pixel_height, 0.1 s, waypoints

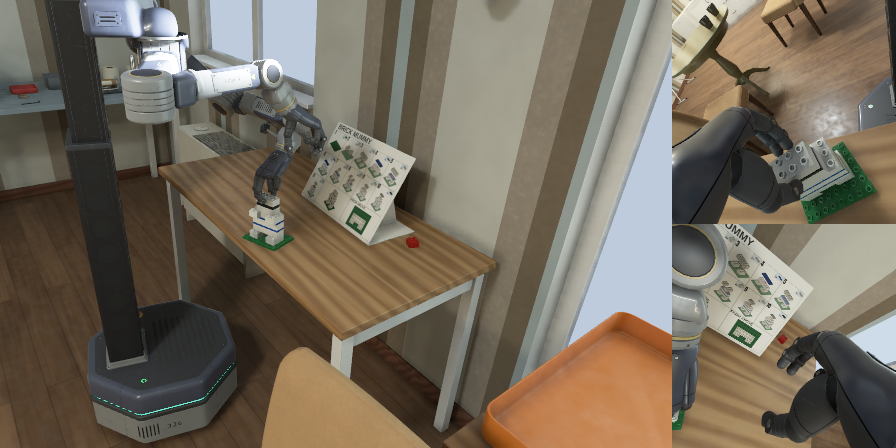R -63 441 1249, 0 100 0, 87 0 49, 53, tips 15 13 124, 24 81 125, 6 81 125, -10 40 66, -21 39 60. L -168 618 1339, -1 100 1, 56 0 83, 36, tips 15 -22 124, 24 -72 126, 6 -72 125, -10 -41 57, -22 -41 52. Base. Camera 765, 3 46 89, 100 -6 0

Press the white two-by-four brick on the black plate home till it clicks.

R302150324500500500499t500500500i500500500m500500500r500500500l500500500 L266191162500500499501t500500500i500501500m500499500r500501507l500501504 B500500500
